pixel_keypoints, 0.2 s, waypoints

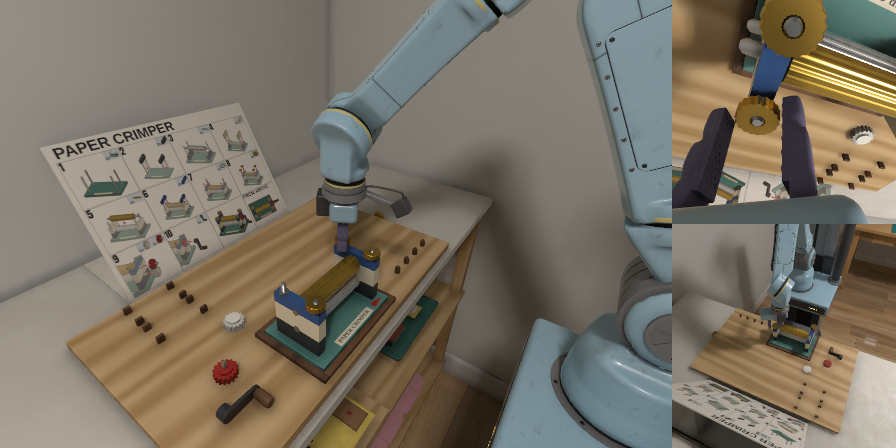R 11 32 610, -3 85 52, -6 52 -85, 37. Camera 1277, 2 -85 -52

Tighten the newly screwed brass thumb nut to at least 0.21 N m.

R513429502503513498518538506
